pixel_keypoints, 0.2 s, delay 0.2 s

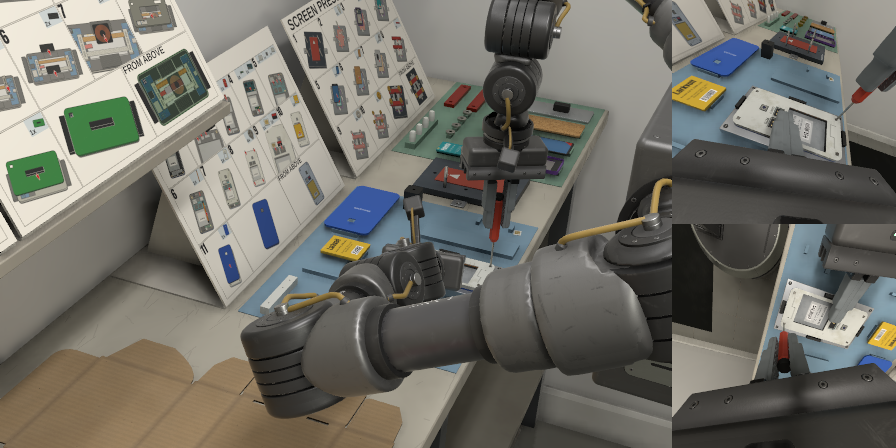R 232 -8 1516, -3 87 48, -99 3 -12, 14. L 137 54 1536, 19 -5 98, 97 15 -18, 0. Base. Camera 823, 4 -87 -49

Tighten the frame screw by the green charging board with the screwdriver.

R666379501665493498651489505 L582569501600561501583557502
